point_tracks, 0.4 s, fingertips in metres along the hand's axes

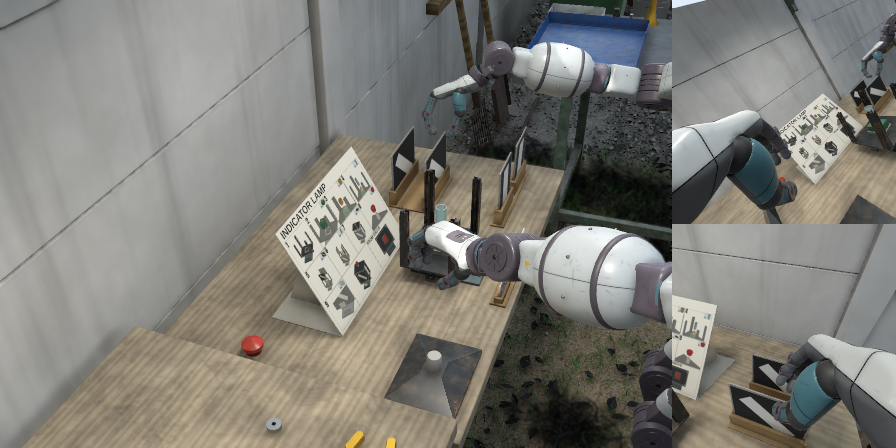R 301 -269 2204, -15 96 24, -91 -23 34, 26, tips 21 35 153, 34 81 155, 9 81 155. L 189 90 1488, -21 57 79, 62 71 -34, 37, tips 22 -29 153, 34 -87 155, 9 -87 155. Base. Camera 2029, -6 -82 -57
0: (448.2, 86.8, 2.175)
1: (448.0, 130.4, 2.196)
2: (432.6, 127.3, 2.212)
3 thumb: (0.021, 0.035, 0.153)
4 index: (0.034, 0.081, 0.155)
5 middle: (0.009, 0.081, 0.155)
10: (453.7, 234.8, 1.393)
11: (442.7, 280.6, 1.478)
12: (423.0, 258.8, 1.498)
13 thumb: (0.022, -0.029, 0.153)
14 index: (0.034, -0.087, 0.155)
15 middle: (0.009, -0.087, 0.155)
base: (0.000, 0.000, 0.000)

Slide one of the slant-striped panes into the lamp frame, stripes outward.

0: (445.5, 94.8, 2.179)
1: (445.2, 138.2, 2.200)
2: (430.6, 135.3, 2.215)
3 thumb: (0.021, 0.036, 0.153)
4 index: (0.034, 0.079, 0.155)
5 middle: (0.009, 0.080, 0.155)
10: (453.8, 235.0, 1.393)
11: (442.7, 280.6, 1.478)
12: (423.1, 259.0, 1.498)
13 thumb: (0.021, -0.029, 0.154)
